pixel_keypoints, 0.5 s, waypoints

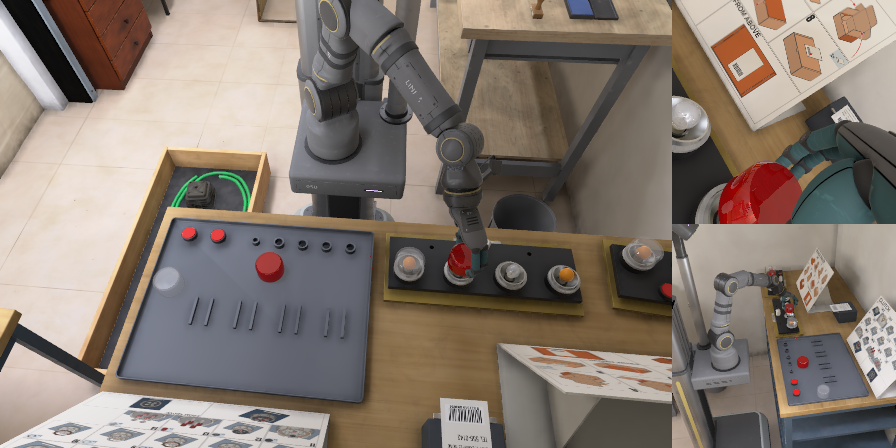R 243 57 843, 2 55 83, 21 81 -54, 52, tips 13 8 105, 20 72 105, 5 73 105. Base. Camera 1735, -3 -55 -83

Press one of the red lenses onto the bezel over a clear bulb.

R641501521621534514631571524t501514499i499493500m500493499 B500500500
